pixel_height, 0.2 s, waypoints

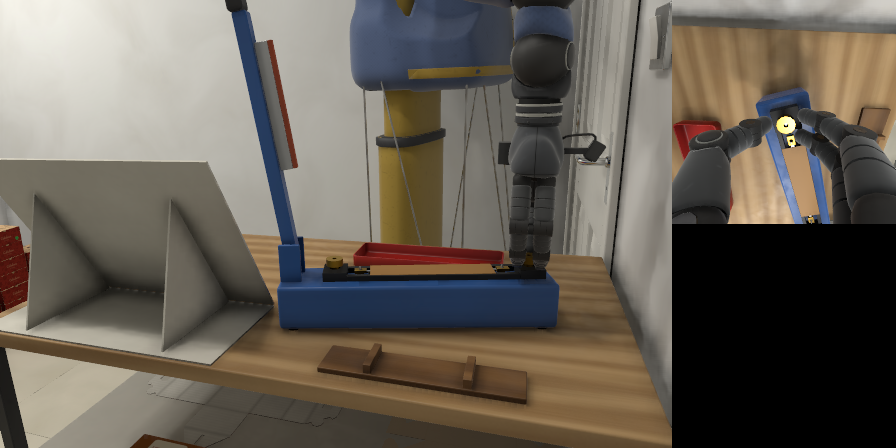R 271 246 718, 0 100 0, -36 0 -93, 31, tips 0 -27 177, 15 27 178, -15 26 178. Base. Camera 356, -1 27 96, 100 4 0

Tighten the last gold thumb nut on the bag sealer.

R529243116500500500499t500500500i500498500m500501500 B500500500
